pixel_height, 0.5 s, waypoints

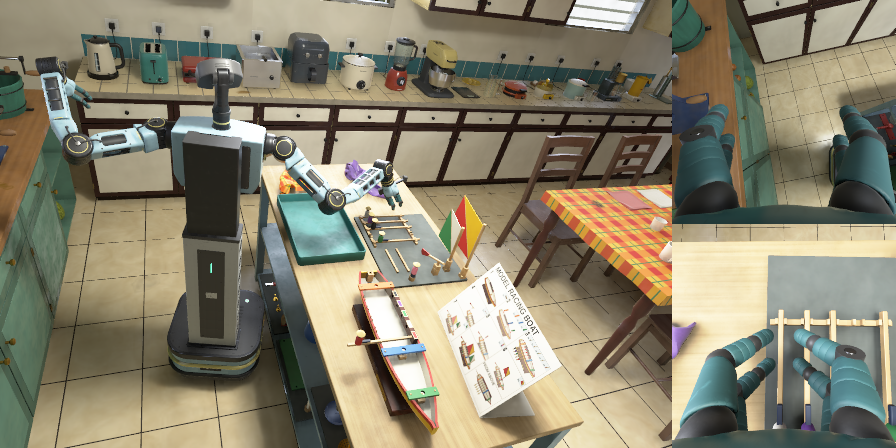R 455 1110 1694, 47 87 13, 29 -1 -96, 20, tips 19 -18 131, 19 18 131, -19 18 131, -19 -18 131. L -923 815 1680, -12 78 62, 99 7 10, 112, tips 19 66 131, 19 -66 131, -19 -66 131, -19 66 131. Base. Camera 1211, 10 60 80, 99 -16 0

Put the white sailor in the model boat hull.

R391211053485502555500t500499500i500500500m500500500r500499500 L069098396 B500500500
